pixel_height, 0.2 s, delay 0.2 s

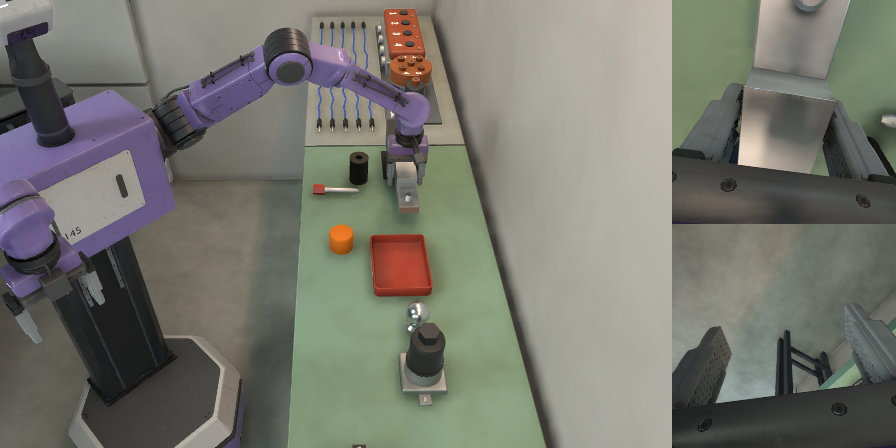R -424 738 578, 0 100 0, 71 0 71, 94. L 169 976 1192, 0 100 1, -100 0 0, 65. Base. Camera 1044, 0 69 72, 100 1 0

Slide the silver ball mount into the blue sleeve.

R065311306 L404178067500500500460 B500500500
